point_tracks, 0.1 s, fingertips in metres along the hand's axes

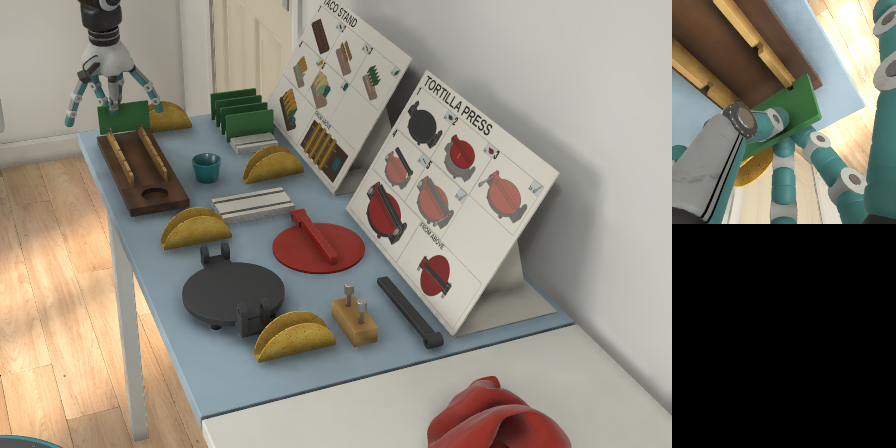R -457 -238 1977, -4 81 59, -38 -55 74, 2, tips 0 -7 146, 91 -30 145, 6 8 148, -6 8 148, -89 -29 145. Base. Camera 921, 3 -86 -51
0: (105.2, 52.9, 1.907)
1: (112.4, 109.0, 1.969)
2: (110.2, 104.0, 1.985)
3 thumb: (0.000, -0.007, 0.146)
4 index: (0.091, -0.030, 0.145)
5 middle: (0.006, 0.008, 0.148)
6 ring: (-0.006, 0.008, 0.148)
7 little: (-0.089, -0.029, 0.145)
base: (0.000, 0.000, 0.000)

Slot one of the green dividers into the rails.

0: (105.8, 56.9, 1.911)
1: (113.1, 113.2, 1.972)
2: (110.5, 107.2, 1.991)
3 thumb: (0.000, 0.011, 0.133)
5 middle: (-0.007, -0.009, 0.134)
6 ring: (0.006, -0.009, 0.136)
